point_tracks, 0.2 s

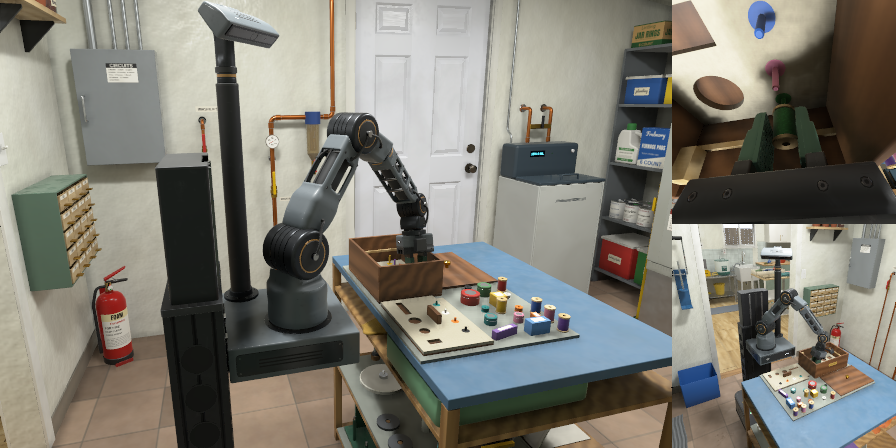R 236 134 1331, 8 100 2, 96 -8 26, 25. Base. Camera 561, -1 -96 -26
0: (412.6, 227.9, 1.329)
1: (408.7, 269.6, 1.325)
2: (422.8, 267.9, 1.337)
base: (0.000, 0.000, 0.000)

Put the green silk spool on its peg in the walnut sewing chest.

0: (412.2, 232.1, 1.332)
1: (412.1, 273.2, 1.332)
2: (418.6, 272.4, 1.337)
